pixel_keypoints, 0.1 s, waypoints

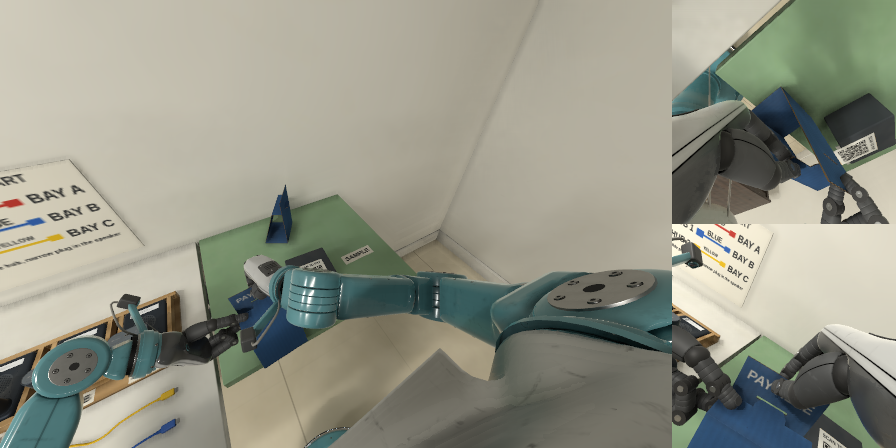R -168 143 468, -37 62 69, -53 -75 39, 0, tips 16 50 122, 16 60 124, 7 45 63. L -188 196 453, 83 -37 41, -10 -82 -56, 0, tips 16 -41 124, 17 -51 125, 6 -45 62. Base. Camera 592, 0 -73 -68

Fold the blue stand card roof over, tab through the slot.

R427560505421609505417596505t502521489i505478490m500500500 L340697506404636502408648509t508472487i505524488m500500500 B500500500
